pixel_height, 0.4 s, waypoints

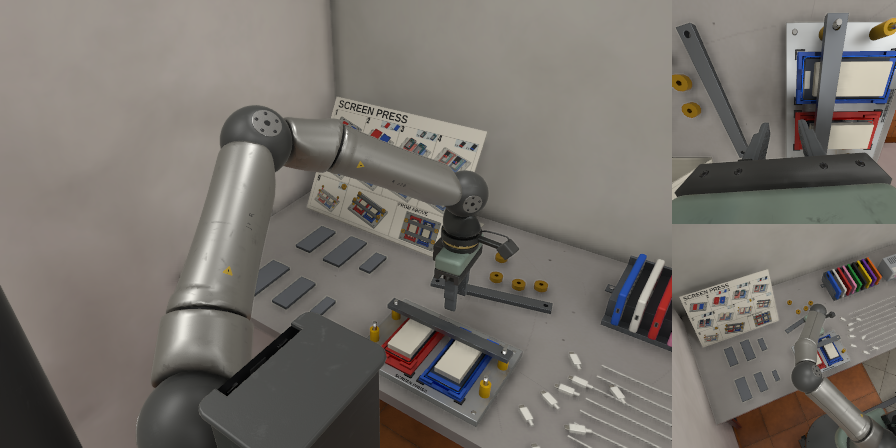R 190 686 783, 0 100 -1, -55 0 -83, 40. Camera 757, -3 55 84, 100 5 0

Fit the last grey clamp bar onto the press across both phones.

R481278044501482500500
